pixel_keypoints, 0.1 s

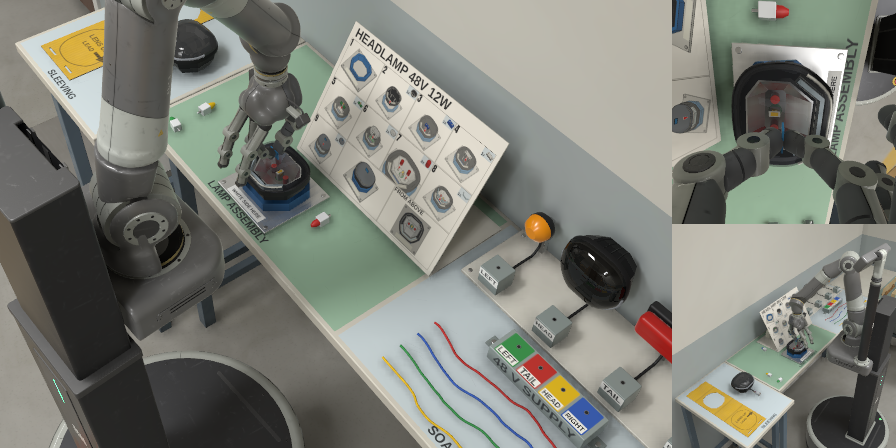R -120 -147 1678, -3 65 76, -80 44 -41, 0, tips 0 -12 175, 30 94 176, 0 7 177, -30 95 176. Camera 1322, 1 -64 -77

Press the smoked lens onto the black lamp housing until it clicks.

R435323506442388506432397505t500512494i500500500m500480490r500500500
